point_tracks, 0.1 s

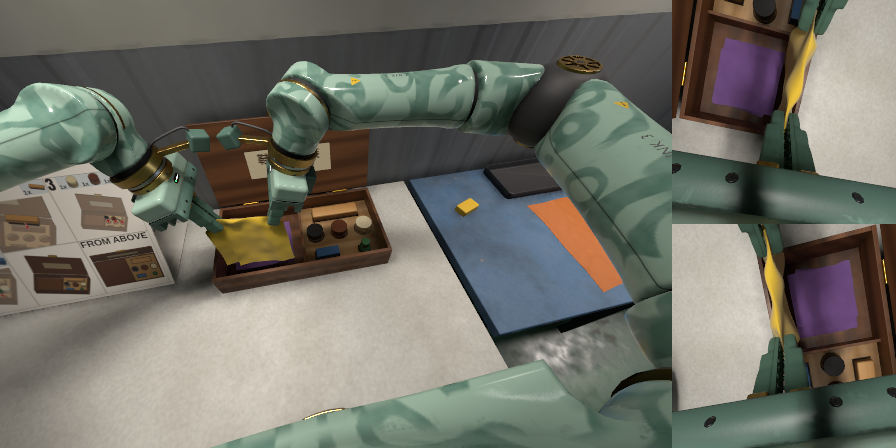R -113 -14 450, -36 64 68, -22 -77 61, 4. L -216 -1 440, 32 52 79, 21 77 -60, 4. Base. Head -12 52. Camera 1349, 0 -61 -79
0: (287.8, 162.1, 0.368)
1: (273.4, 220.4, 0.442)
2: (272.6, 210.6, 0.457)
10: (153.0, 177.3, 0.345)
11: (213.1, 227.7, 0.433)
12: (214.2, 217.5, 0.447)
base: (0.000, 0.000, 0.000)
head: (-0.210, 0.909)

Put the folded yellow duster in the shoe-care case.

0: (290.2, 168.6, 0.396)
1: (276.4, 221.7, 0.472)
2: (275.6, 213.9, 0.484)
10: (164.8, 183.1, 0.373)
11: (219.0, 228.6, 0.462)
12: (219.7, 220.4, 0.474)
head: (-0.209, 0.909)
